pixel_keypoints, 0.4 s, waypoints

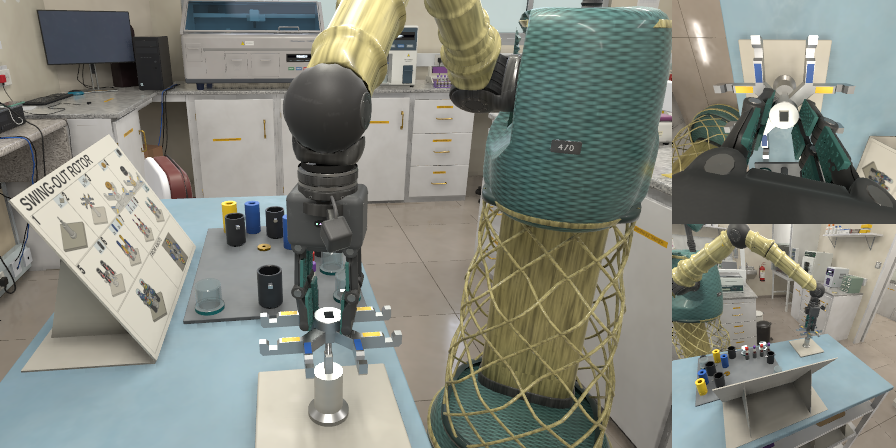R -8 99 587, 0 93 38, -99 -6 16, 34. Camera 475, 1 -93 -37

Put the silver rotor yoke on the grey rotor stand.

R491493507500635511484633502
